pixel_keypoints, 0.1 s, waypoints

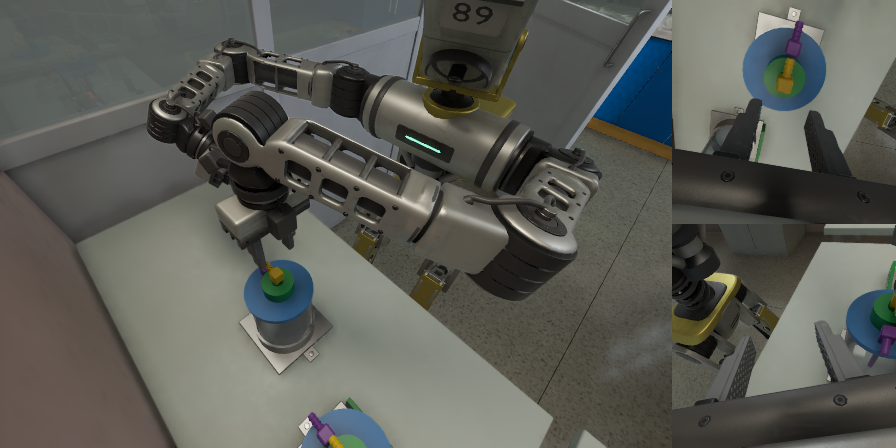R -130 -78 601, 83 51 22, -27 72 -64, 58. L -95 40 474, -4 65 76, 72 -51 48, 42. Base. Camera 684, 4 -66 -75

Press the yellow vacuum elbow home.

R377387500441420500425458500 L429500635452553607422584614 B500500500
